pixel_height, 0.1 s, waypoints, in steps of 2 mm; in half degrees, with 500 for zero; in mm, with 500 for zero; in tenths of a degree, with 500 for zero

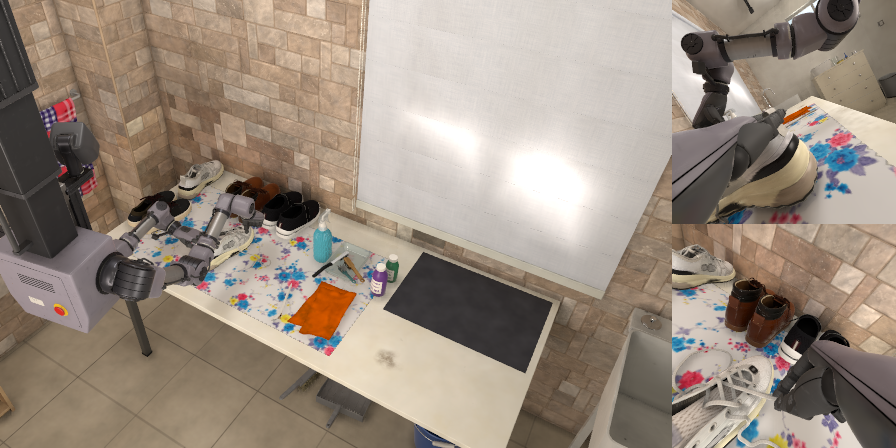R -334 1473 1722, -21 98 -3, 40 11 91, 0, tips 14 43 125, 21 51 126, 5 45 64, -12 42 57, -28 40 51. L -529 1546 1637, 40 86 -30, -83 48 27, 30, tips 56 -104 74, 30 -143 97, 5 -153 102, -20 -145 97, -45 -127 79. Base. Camera 2333, 1 64 77, 100 -2 0

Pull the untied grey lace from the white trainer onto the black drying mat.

R248230429501500499500t503520492i498481491m500500500r500501499l500501499 L197258386499498507485t495498500i495509509m500500500r505514513l502499496 B500500500
